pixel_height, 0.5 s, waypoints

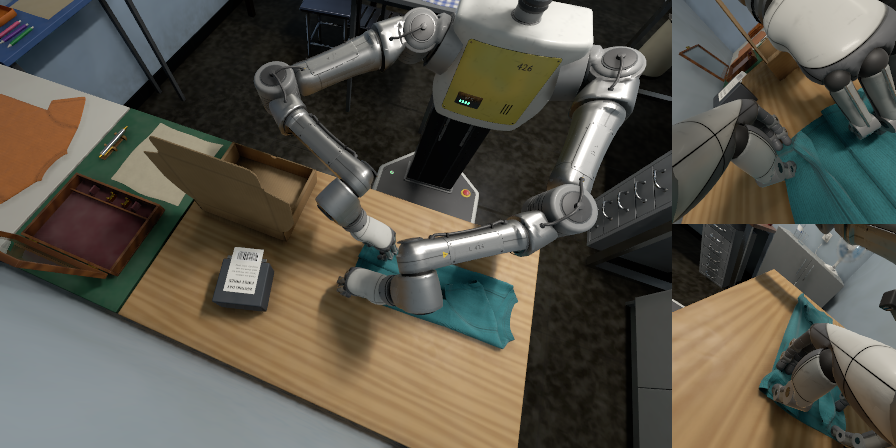R 119 792 307, 3 100 -1, 93 -3 -37, 23, tips 16 33 133, 24 71 134, 7 74 135, -11 72 131. L 71 794 189, -2 100 0, 93 2 -37, 25, tips 16 -32 133, 24 -73 135, 7 -73 135, -11 -72 131. Base. Camera 812, 1 90 43, 100 -1 0

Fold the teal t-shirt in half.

R376246017500500500477t505538485i498476492m499485495r500492500 L360288014500500500475t505462485i498525492m499515496r500507500 B500500500
